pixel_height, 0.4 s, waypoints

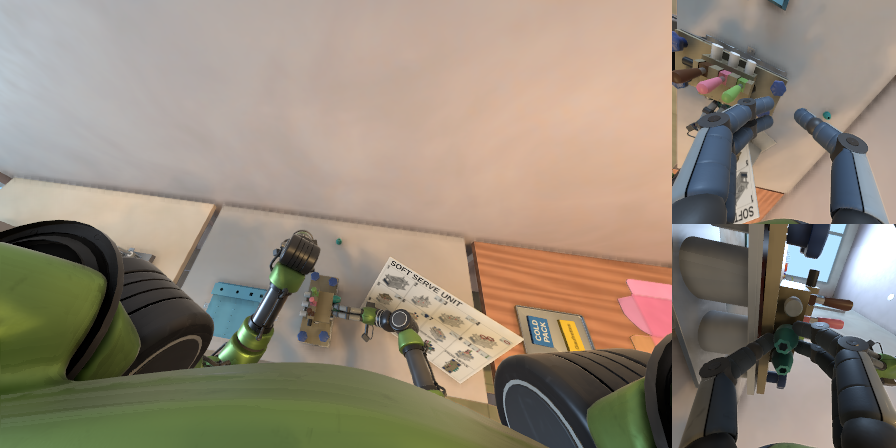R -1 857 147, -98 2 18, -7 -96 -25, 17, tips 0 -17 143, 12 17 145, -12 17 145. L -99 704 274, 0 100 1, -18 -1 98, 22, tips 0 20 146, 12 -19 146, -12 -19 147. Base. Camera 975, 0 86 51, 100 1 0

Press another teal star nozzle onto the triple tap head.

R335308119500499501485t500516495i500487496m500487497 L306260270500500499500t500500500i500500500m500500500 B500500500
